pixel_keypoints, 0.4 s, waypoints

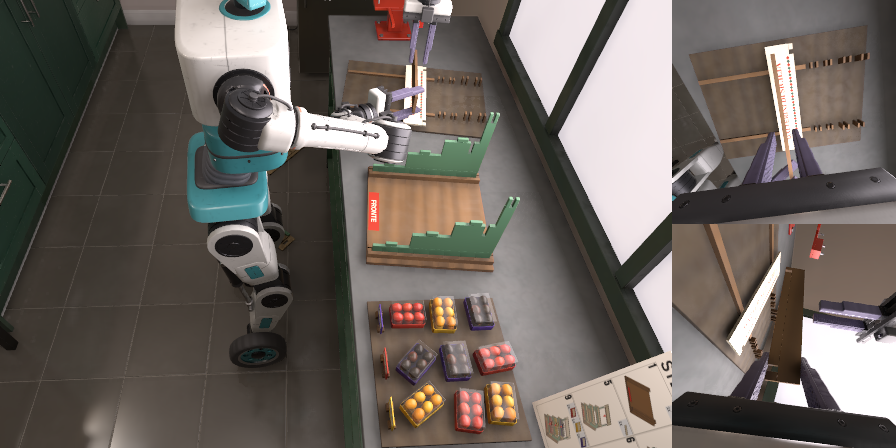R 235 -360 1408, 84 -35 42, 5 -71 -70, 53. L 246 -494 1447, -5 72 70, 99 12 -4, 30. Base. Camera 1816, 4 -61 -79

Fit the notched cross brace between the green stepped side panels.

R547329500577327498582299502 L585223531 B500500500
